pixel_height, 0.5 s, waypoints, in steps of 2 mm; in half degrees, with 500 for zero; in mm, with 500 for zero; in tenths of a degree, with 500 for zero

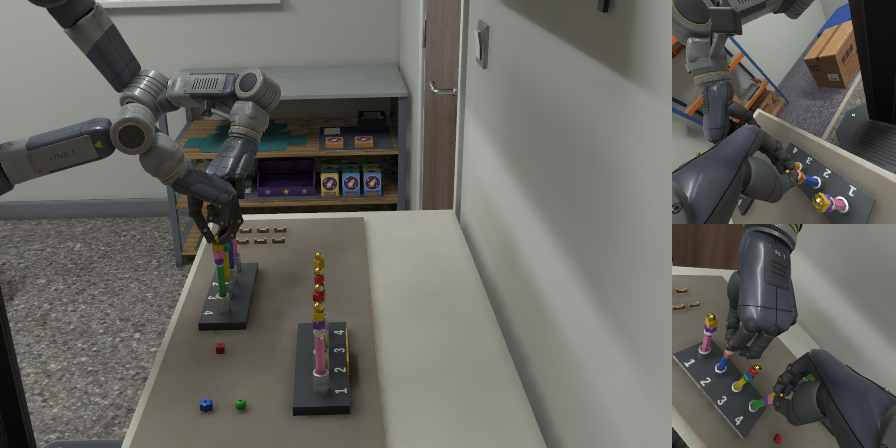R -222 524 1189, 0 100 0, 96 0 26, 3, tips 16 38 124, 23 53 125, 6 59 126, -10 41 57, -21 41 52. L -220 525 1300, 0 100 -1, 45 1 89, 2, tips 20 -37 124, 23 -52 125, 6 -54 124, -10 -41 57, -22 -41 53. Base. Camera 1462, -1 39 92, 100 3 0

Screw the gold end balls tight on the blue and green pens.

R215235468500500500497t502511496i499497499m500490495r499501499l500500500 L225211468501509500498t491490496i499506498m500503499r499498498l500499498 B500500500
